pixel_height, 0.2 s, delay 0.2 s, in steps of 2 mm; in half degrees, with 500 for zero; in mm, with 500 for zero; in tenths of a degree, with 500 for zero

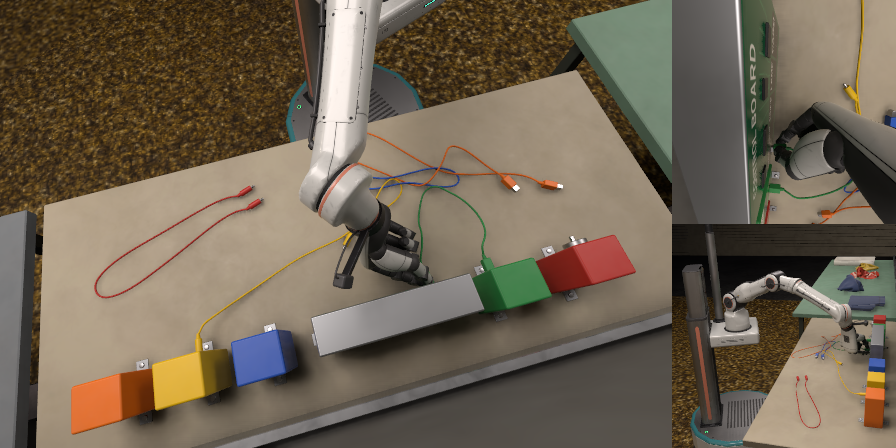R 153 628 114, 88 39 -28, -37 92 11, 0, tips 32 74 169, 32 103 183, 9 61 105, -14 57 94, -30 56 84. Base. Camera 1510, -4 94 33, 100 4 0

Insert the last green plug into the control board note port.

R430274441499500500535t511454512i497512499m501500500r500500500l500500500 B500500500
